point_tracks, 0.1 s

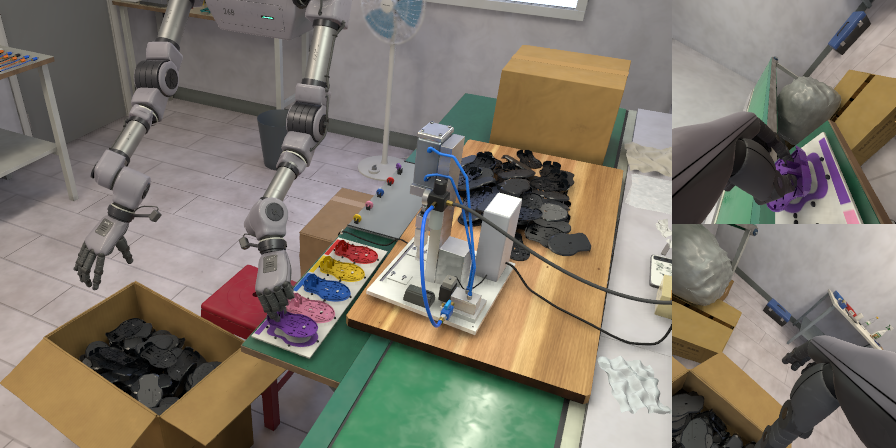R -555 117 1500, -11 81 57, -52 45 -73, 96, tips 15 -12 123, 26 105 124, 5 106 125, -16 106 122, -40 102 103. L -126 201 1369, 32 88 35, 20 -42 88, 5, tips 14 -32 124, 21 -57 126, 5 -45 63, -12 -43 56, -28 -40 51. Base. Camera 963, 2 -84 -53
0: (105.4, 231.4, 1.431)
1: (128.3, 259.0, 1.542)
2: (91.3, 282.6, 1.457)
3: (0.015, -0.012, 0.123)
4: (0.026, 0.105, 0.124)
5: (0.005, 0.106, 0.125)
6: (-0.016, 0.106, 0.122)
7: (-0.040, 0.102, 0.103)
10: (260.0, 266.6, 1.327)
11: (280.7, 309.1, 1.380)
12: (277.7, 315.2, 1.359)
13: (0.014, -0.032, 0.124)
14: (0.021, -0.057, 0.126)
15: (0.005, -0.045, 0.063)
16: (-0.012, -0.043, 0.056)
17: (-0.028, -0.040, 0.051)
base: (0.000, 0.000, 0.000)

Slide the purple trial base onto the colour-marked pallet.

0: (105.4, 231.4, 1.431)
1: (128.3, 258.9, 1.542)
2: (91.4, 282.6, 1.457)
10: (260.6, 269.7, 1.333)
11: (280.7, 312.6, 1.383)
12: (278.2, 317.5, 1.366)
13: (0.016, -0.039, 0.123)
14: (0.021, -0.050, 0.123)
15: (0.005, -0.045, 0.062)
